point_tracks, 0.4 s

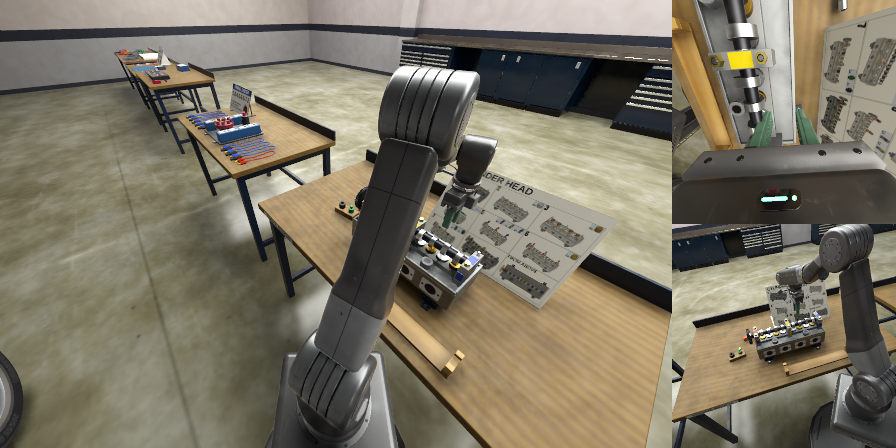R 352 -9 743, 0 75 66, 76 -43 49, 33. Base. Camera 703, 0 -75 -66
0: (462.4, 187.1, 0.664)
1: (444.3, 223.8, 0.730)
2: (453.4, 216.7, 0.756)
base: (0.000, 0.000, 0.000)

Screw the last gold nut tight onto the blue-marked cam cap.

0: (449.8, 178.3, 0.729)
1: (436.3, 213.6, 0.791)
2: (440.6, 205.5, 0.825)
